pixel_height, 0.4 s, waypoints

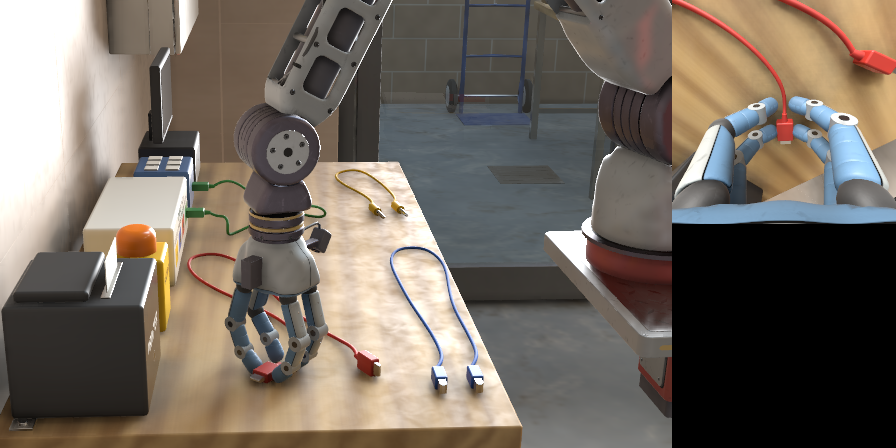R -60 522 1046, 0 100 -1, 82 0 -57, 11, tips 18 -14 146, 18 13 146, -18 18 146, -18 -16 146. Base. Camera 536, 0 32 95, 100 -1 0

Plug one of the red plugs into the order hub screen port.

R276361011501500500493t500504500i500497500m500500501r500499500 B500500500
